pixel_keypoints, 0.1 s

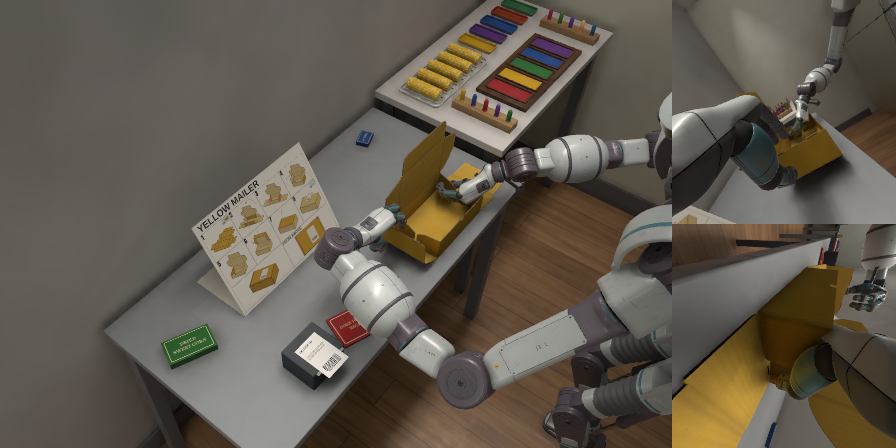R 347 -114 2096, -64 -13 76, -64 63 -43, 0, tips 22 48 152, 31 66 155, 6 63 152. L 152 29 1819, 36 24 90, -54 84 -1, 54, tips 22 -21 153, 30 -95 155, 6 -95 154. Base. Camera 1528, 0 -66 -75

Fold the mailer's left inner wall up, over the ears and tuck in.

R637455506608445505605451505t503528488i498481491m500495498 L536516500542549501557510501t500500500i500500500m500500500
